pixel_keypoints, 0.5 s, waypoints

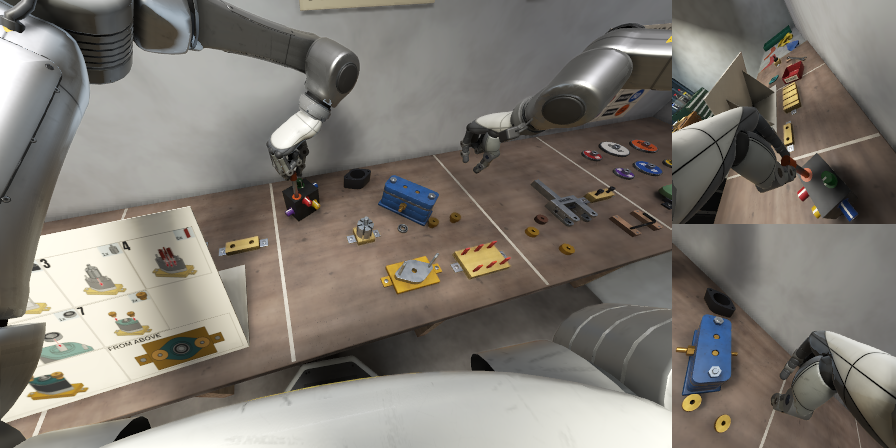R 335 -151 556, 14 57 81, -29 -75 59, 13, tips 15 30 134, 17 72 135, 7 47 80, -11 43 71. L -106 -122 547, -1 61 79, 85 -41 33, 5, tips 16 -35 134, 17 -63 135, 7 -49 68, -11 -46 60. Base. Head -9 52. Camera 1366, 0 -61 -79

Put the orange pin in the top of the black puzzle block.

R654338500637412504631403496t500500500i500500500m500500500r500500500 L447357509459424505453428510t501483495i503517494m500500501r500501500 B500500500 E500499
